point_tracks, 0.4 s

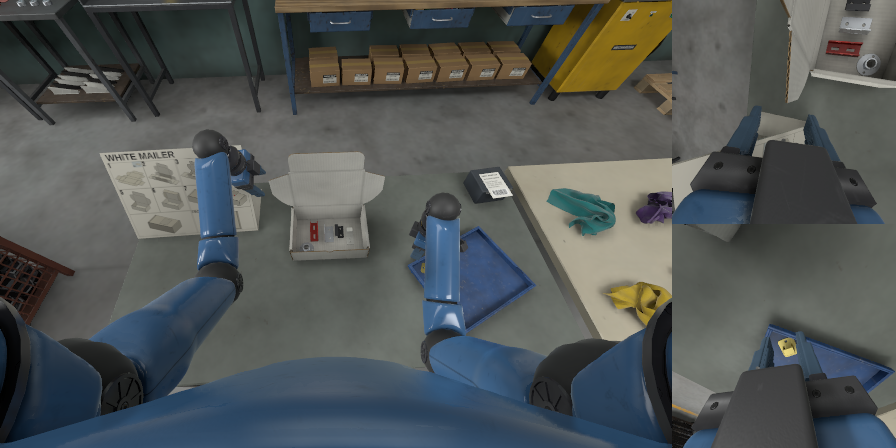R 254 81 835, -1 53 85, 48 -74 47, 34. L -237 -128 838, 25 24 94, 4 97 -26, 63. Base. Head 0 58. Camera 841, 0 -53 -85
0: (429.0, 229.3, 0.733)
1: (414.2, 256.2, 0.822)
2: (420.1, 242.4, 0.847)
10: (235.9, 164.8, 0.726)
11: (258.4, 194.3, 0.828)
12: (259.1, 169.6, 0.849)
base: (0.000, 0.000, 0.000)
head: (0.001, 1.013)

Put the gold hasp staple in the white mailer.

0: (448.5, 240.3, 0.729)
1: (433.9, 266.6, 0.818)
2: (435.4, 251.0, 0.845)
10: (236.0, 164.8, 0.726)
11: (258.5, 194.2, 0.828)
12: (259.2, 169.6, 0.849)
